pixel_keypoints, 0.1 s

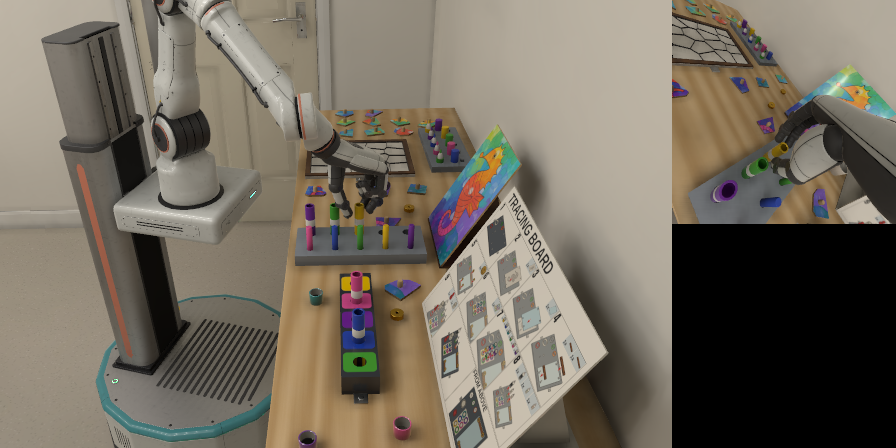R 49 -40 1354, 6 84 54, 86 -32 40, 29, tips 21 41 176, 34 92 178, 9 92 178, -14 57 94, -30 55 85. Base. Camera 766, -2 -86 -52

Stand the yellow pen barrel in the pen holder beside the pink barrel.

R518401500513476501527469499t500505500i500495500m500495500r500500500l500500500 B500500500
